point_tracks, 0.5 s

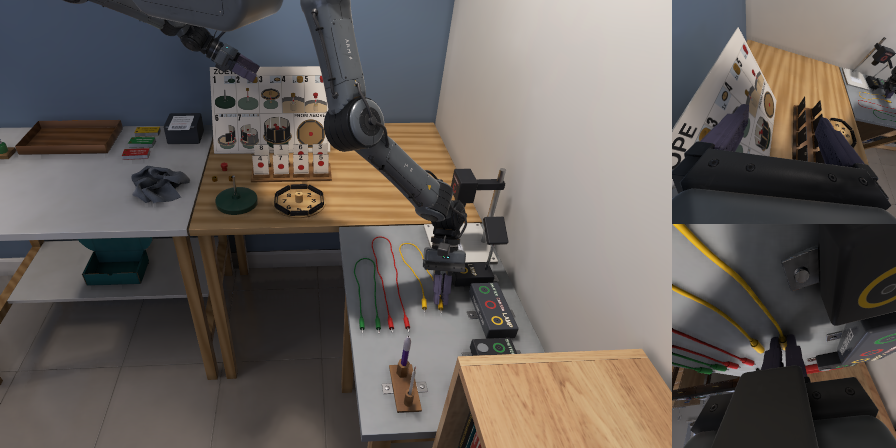R 257 184 1195, -6 100 7, 100 7 -7, 10. L -273 -500 1606, 84 44 31, 3 54 -84, 94. Base. Camera 897, 2 -79 -62
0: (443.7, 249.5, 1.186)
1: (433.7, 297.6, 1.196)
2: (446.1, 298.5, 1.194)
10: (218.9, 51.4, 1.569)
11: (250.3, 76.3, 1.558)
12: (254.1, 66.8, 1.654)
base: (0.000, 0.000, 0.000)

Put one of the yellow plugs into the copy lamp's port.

0: (440.1, 232.3, 1.175)
1: (441.6, 281.8, 1.181)
2: (449.9, 281.4, 1.172)
10: (218.9, 51.4, 1.569)
11: (250.2, 76.3, 1.558)
12: (254.1, 66.8, 1.654)
